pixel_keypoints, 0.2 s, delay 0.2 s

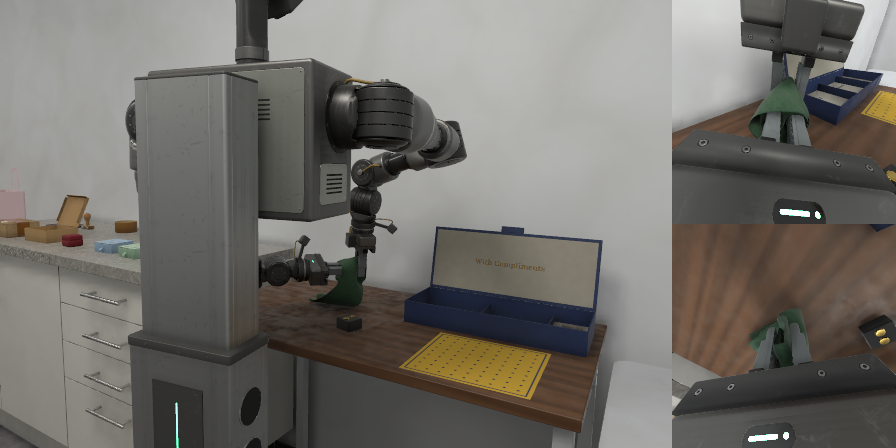R 69 136 1426, -6 96 28, 25 29 -92, 18. L 36 128 1418, 97 0 26, 24 37 -90, 10. Base. Camera 420, 2 -99 -12

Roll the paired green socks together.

R525509500521565496523571503 L469566499511566502508561496 B500500500
